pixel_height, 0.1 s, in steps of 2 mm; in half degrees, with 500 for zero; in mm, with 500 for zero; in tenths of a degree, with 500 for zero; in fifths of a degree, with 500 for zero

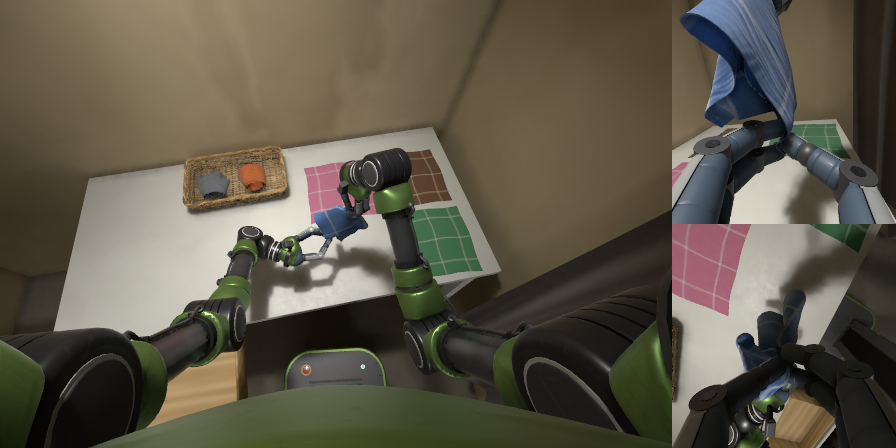R 39 680 407, -7 100 -4, 60 0 -80, 0, tips 0 -6 142, 12 7 145, -12 6 145. L -24 813 380, 94 -5 35, 35 21 -91, 0, tips 0 5 142, 12 -7 145, -12 -5 144. Base. Head -3 62. Camera 1814, 0 88 47, 100 0 0

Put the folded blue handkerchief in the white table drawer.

R350207567t500509496i500492497m500493497 L326237502500500504500t500492496i500508497m500505498 B500500500
